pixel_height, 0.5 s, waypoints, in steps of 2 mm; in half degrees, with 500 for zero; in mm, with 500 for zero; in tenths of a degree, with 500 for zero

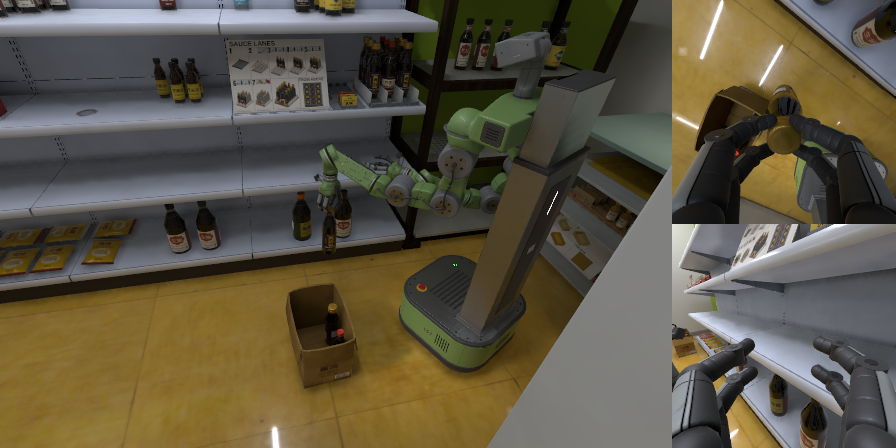R 185 769 1476, -84 0 54, 54 0 84, 64, tips 18 -40 146, 18 41 146, -18 40 146, -18 -40 146. L -3 896 1291, 0 100 0, 71 0 70, 12, tips 20 13 144, 18 -15 145, -18 -16 145, -18 16 145. Base. Camera 1489, 2 60 80, 100 -3 0

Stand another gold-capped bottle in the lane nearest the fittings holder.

R355184320499490500501t500500500i500500500m500500500r500500500 L331187320500545501488t498473483i500541472m500543471r500457470 B500500500
